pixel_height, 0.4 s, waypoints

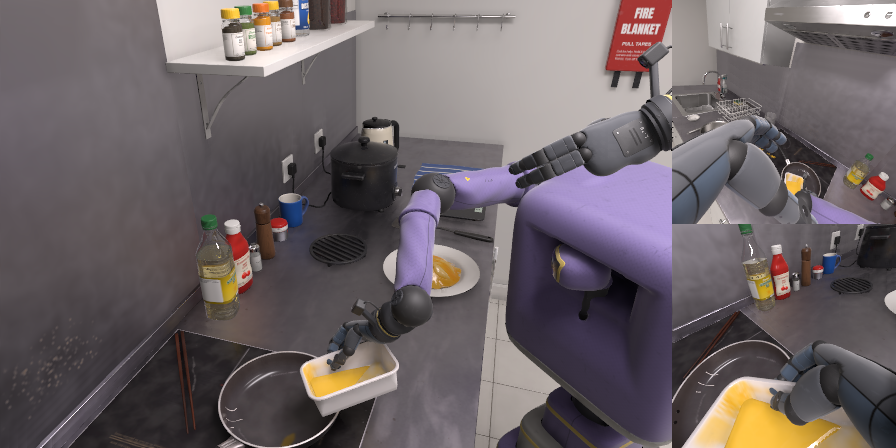R -17 672 696, -58 72 -38, -22 32 92, 0, tips 17 32 105, 26 44 106, 7 44 106. L 267 231 590, -48 62 63, 78 -4 63, 83, tips 17 11 104, 26 -92 107, 7 -92 107. Camera 784, -1 47 88, 100 2 0

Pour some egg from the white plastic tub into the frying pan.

R333363106493500488501t505534480i500478483m500486493 L545161553500500500500
